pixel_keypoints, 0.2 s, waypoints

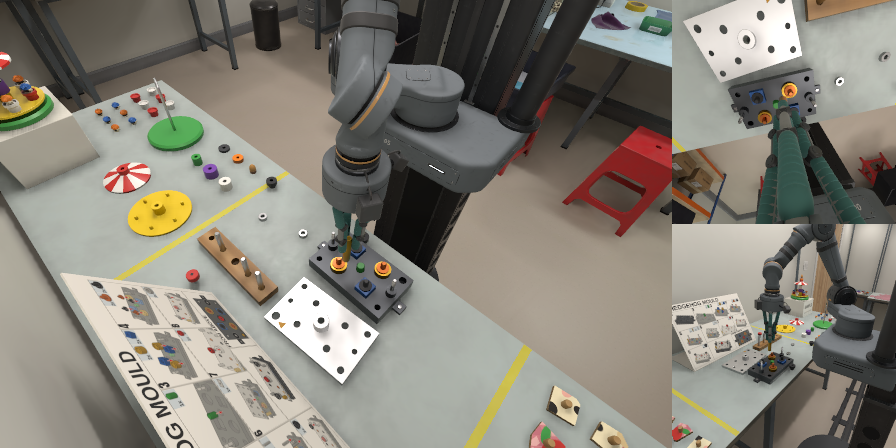R 23 34 634, -4 63 78, -97 -20 11, 15. Base. Camera 657, 3 -63 -78

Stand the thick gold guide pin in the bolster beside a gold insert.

R550467494546532496535529494
